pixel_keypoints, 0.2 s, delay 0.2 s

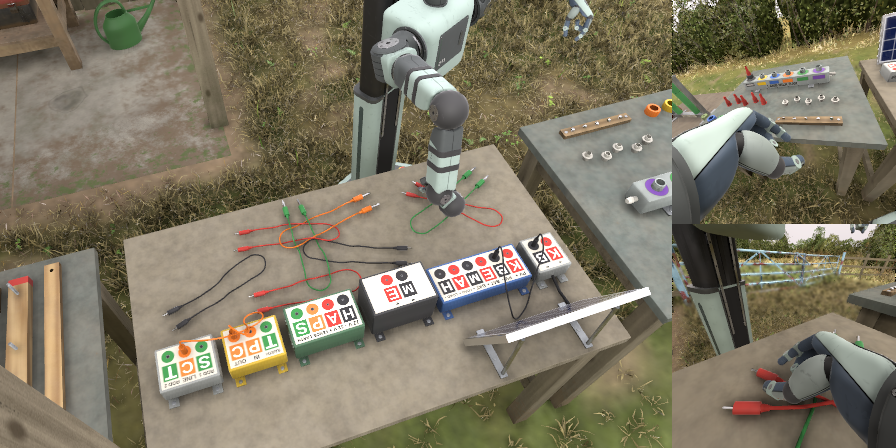R 272 -120 1577, -54 3 84, 65 -63 43, 17, tips 12 19 104, 13 60 106, 5 37 62, -8 34 55. L 749 -599 1645, -31 85 42, -82 -47 33, 14, tips 13 -20 104, 13 -58 105, 6 -37 62, -9 -34 55. Base. Camera 1238, 0 -58 -81

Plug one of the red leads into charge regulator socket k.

R613437509581449507589437510t500500500i500500500m500501499r500500500 L753160500729216499737220501t500500500i500500500m499500500r500500500 B500500500
